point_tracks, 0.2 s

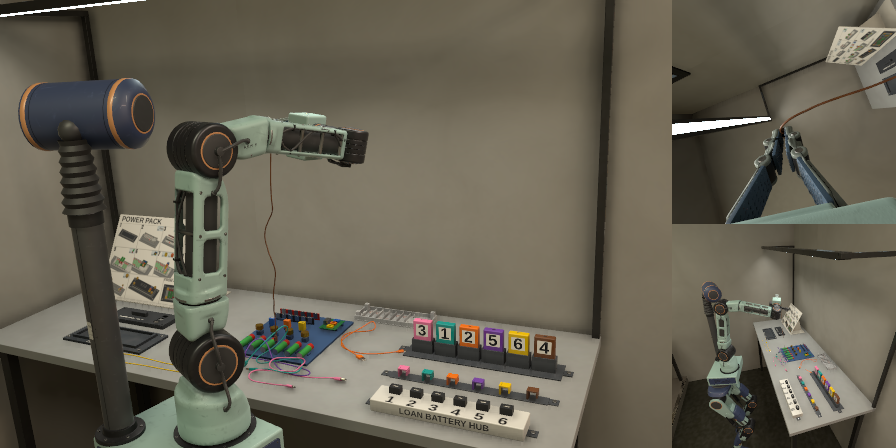R -177 -224 1528, -74 -23 63, -9 96 25, 6. Base. Camera 1644, -6 -96 -26
0: (294.5, 133.2, 1.452)
1: (258.3, 120.0, 1.525)
2: (257.7, 131.3, 1.531)
base: (0.000, 0.000, 0.000)

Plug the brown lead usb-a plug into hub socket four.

0: (293.9, 122.2, 1.449)
1: (257.4, 107.5, 1.519)
2: (257.1, 116.2, 1.526)
